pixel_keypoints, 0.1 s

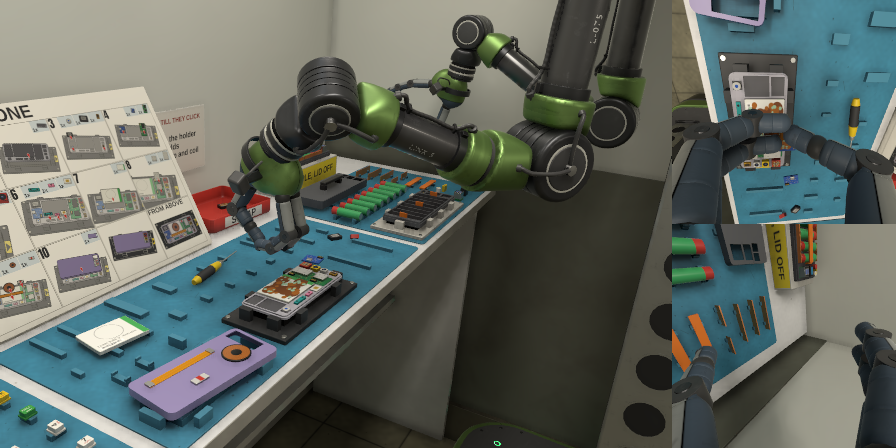R 181 -262 1434, -69 43 58, -51 -86 3, 126, tips 0 -75 146, 12 74 147, -12 74 147. L -101 33 826, -14 91 39, -84 -32 45, 0, tips 0 8 129, 12 -3 129, -12 -9 131. Base. Camera 425, 6 -93 -35

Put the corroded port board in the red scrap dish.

R614294500t500499500i500500500m500500500 L431384592419493591430501588t500498499i500499500m500505497 B500500500
